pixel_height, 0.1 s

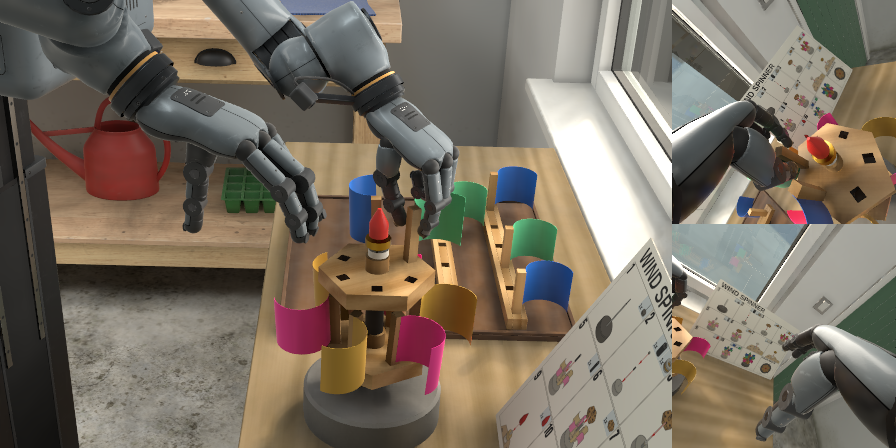R -70 433 832, 21 98 -7, 93 -22 -29, 96, tips 17 -13 122, 29 106 123, 6 107 125, -18 107 121. L 102 551 1062, 5 100 -4, -80 6 60, 10, tips 17 -27 123, 25 -65 125, 6 -44 69, -13 -40 62. Base. Camera 812, 1 47 88, 100 -2 0

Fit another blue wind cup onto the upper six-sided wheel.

R250216379t500500500i500500500m500500500r500500500 L414216263500500500501t500500500i500499500m500500505r500500503 B500500500
